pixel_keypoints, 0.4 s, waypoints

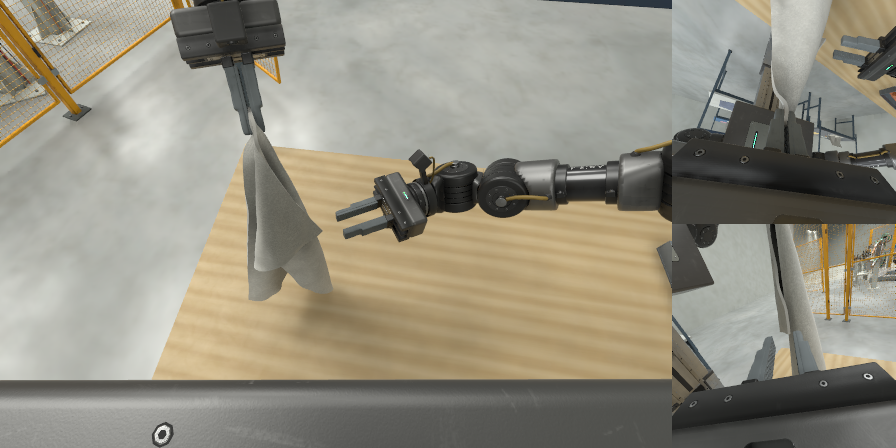R 18 -1 556, -94 31 -15, -35 -80 49, 26. L -99 -119 391, 18 95 24, 97 -22 14, 3. Base. Head 0 58. Camera 821, 0 -53 -85

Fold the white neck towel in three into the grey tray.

R559472492499520493491491489 L388182498423346498408350500 B500500500
